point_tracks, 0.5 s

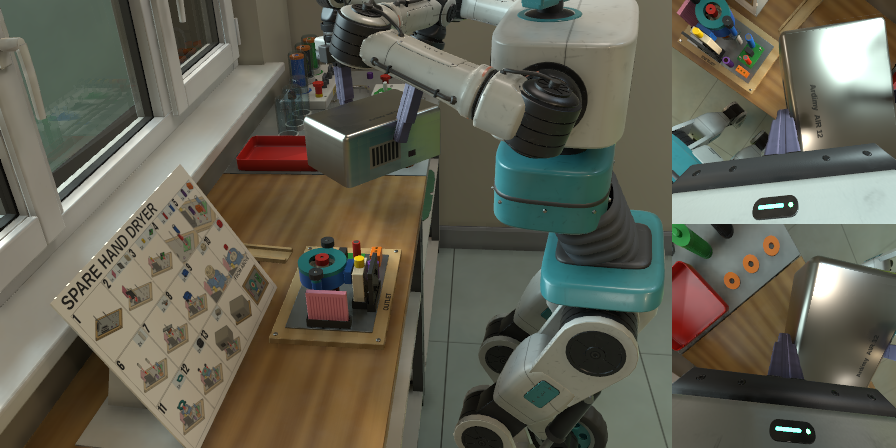R 26 -251 1550, 13 89 43, 56 30 -78, 0. L 134 -181 1416, -22 89 39, -55 -45 71, 0. Base. Camera 764, -8 -86 -50
0: (340.1, 58.5, 1.498)
1: (344.1, 110.8, 1.558)
2: (349.2, 112.3, 1.543)
10: (415.8, 78.2, 1.370)
11: (397.2, 133.4, 1.424)
12: (403.1, 136.8, 1.409)
base: (0.000, 0.000, 0.000)

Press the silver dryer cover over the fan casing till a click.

0: (340.7, 58.2, 1.495)
1: (345.1, 110.8, 1.554)
2: (350.3, 112.2, 1.538)
10: (414.9, 76.9, 1.370)
11: (395.6, 131.6, 1.425)
12: (401.5, 135.2, 1.411)
base: (0.000, 0.000, 0.054)
